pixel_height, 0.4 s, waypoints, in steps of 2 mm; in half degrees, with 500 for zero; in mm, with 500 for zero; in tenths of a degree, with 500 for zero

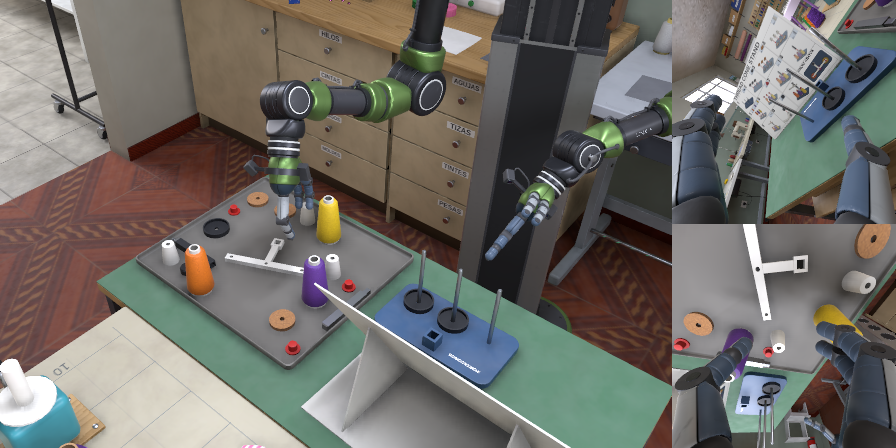R -78 832 1038, 14 99 6, 27 -9 96, 70, tips 0 -44 145, 12 43 146, -12 43 146. L 327 817 964, -58 8 -81, -31 90 31, 126, tips 0 75 145, 12 -74 147, -12 -74 147. Base. Camera 1787, 0 63 77, 100 0 0

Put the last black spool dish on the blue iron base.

R229200465499561514500t500500500i500500500m500501500 L510234485i500500500m500500500
